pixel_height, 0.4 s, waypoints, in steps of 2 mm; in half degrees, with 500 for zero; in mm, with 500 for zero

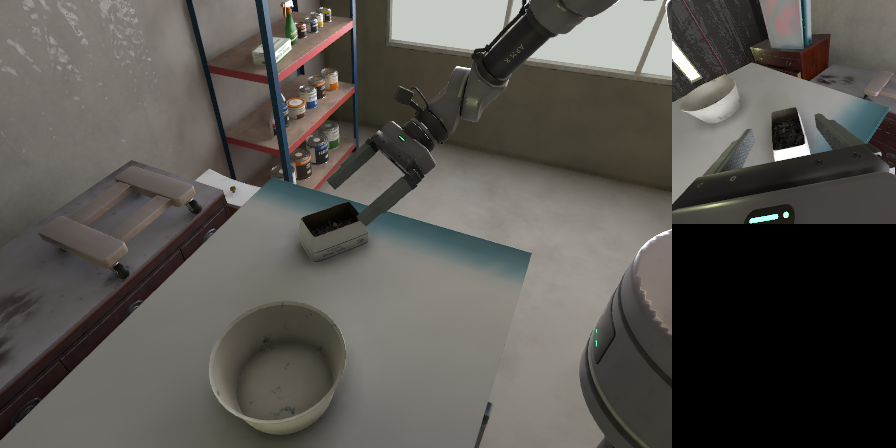R -2 489 610, -78 50 -38, -44 0 90, 103. Camera 1874, -4 67 74, 100 5 0

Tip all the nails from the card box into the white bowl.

R338220671500500500494
